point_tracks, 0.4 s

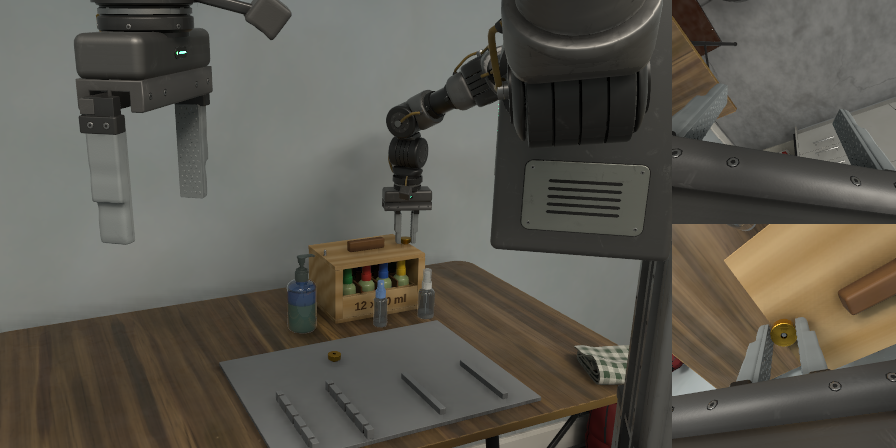R 166 33 1735, 0 96 29, -100 2 -8, 25. L -129 -17 532, 0 96 29, -23 29 -93, 110. Base. Camera 1441, 0 -96 -29
0: (406.2, 187.8, 1.700)
1: (413.8, 236.5, 1.736)
2: (395.3, 237.0, 1.733)
10: (145.9, 30.6, 0.497)
11: (112.1, 226.1, 0.471)
12: (194.5, 179.9, 0.592)
base: (0.000, 0.000, 0.000)

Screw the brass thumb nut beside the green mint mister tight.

0: (406.2, 187.8, 1.700)
1: (413.0, 237.0, 1.732)
2: (396.2, 236.3, 1.737)
10: (145.9, 30.7, 0.496)
11: (112.1, 226.2, 0.471)
12: (194.5, 180.0, 0.592)
